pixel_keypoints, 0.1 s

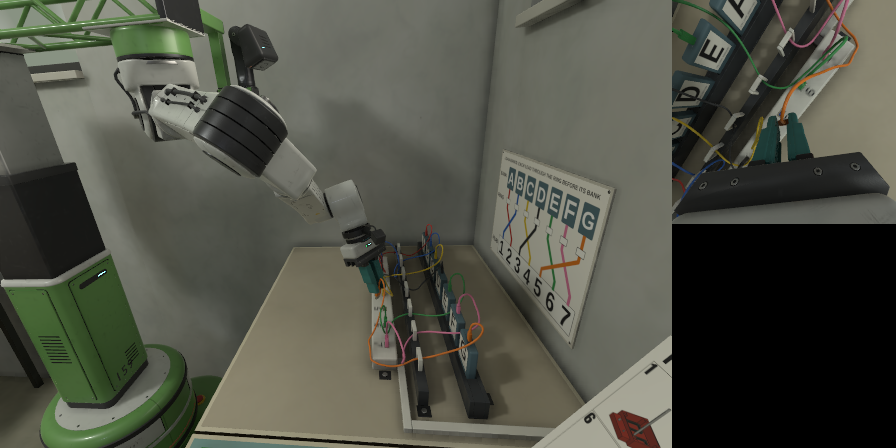R 98 149 748, 35 92 15, -74 37 -56, 14. Base. Camera 514, -6 -93 -36

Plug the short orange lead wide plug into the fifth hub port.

R525527477545585498540595496 B500500500
